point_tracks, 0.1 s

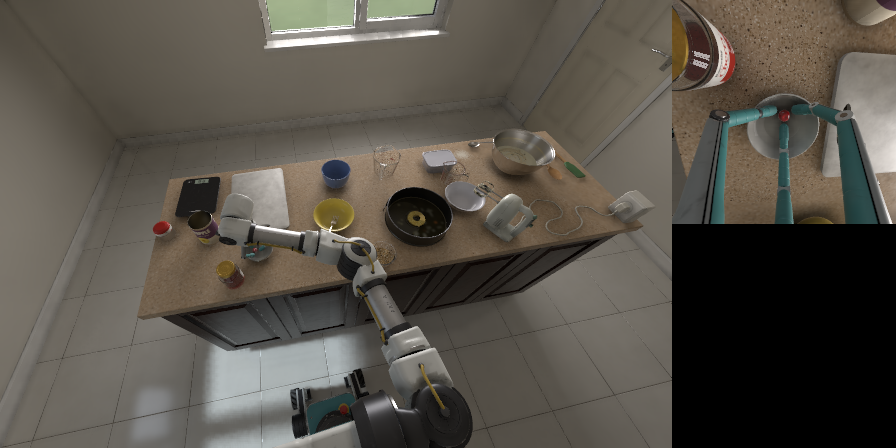R -311 99 1012, -10 48 87, 28 -83 49, 26, tips 0 -19 200, 17 10 200, -17 10 200. Base. Head -15 55. Camera 1819, 0 -57 -82
0: (248.1, 235.1, 0.907)
1: (251.4, 254.2, 1.000)
2: (256.6, 243.6, 1.023)
3: (0.000, -0.019, 0.200)
4: (0.017, 0.010, 0.200)
5: (-0.017, 0.010, 0.200)
base: (0.000, 0.000, 0.000)
head: (-0.263, 0.960)

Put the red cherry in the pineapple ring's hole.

0: (248.2, 235.2, 0.907)
1: (252.1, 253.0, 1.003)
2: (256.1, 244.8, 1.021)
3: (0.000, -0.014, 0.200)
4: (0.012, 0.007, 0.200)
5: (-0.012, 0.007, 0.200)
